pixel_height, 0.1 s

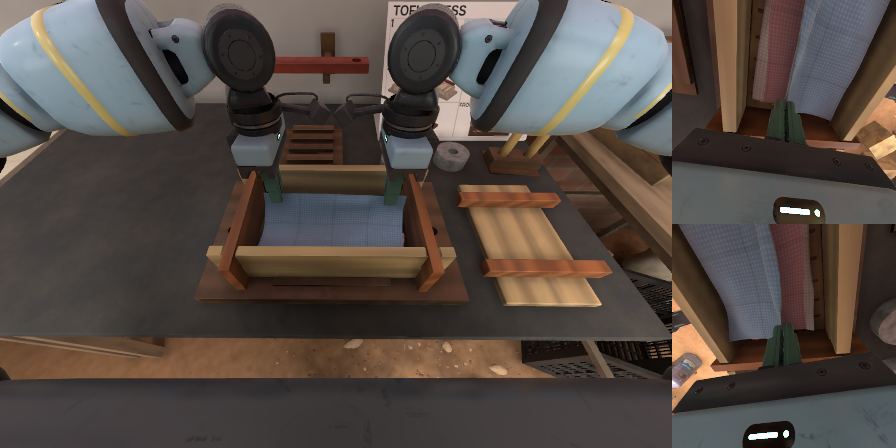R 94 302 271, 0 99 -13, 0 13 99, 2. L -105 303 278, 1 99 -12, -1 -12 -99, 2. Base. Head 0 55. Camera 407, 0 82 57, 100 0 0

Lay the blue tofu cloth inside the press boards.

R387195096501500500498 L277193095502500500498 B500500500
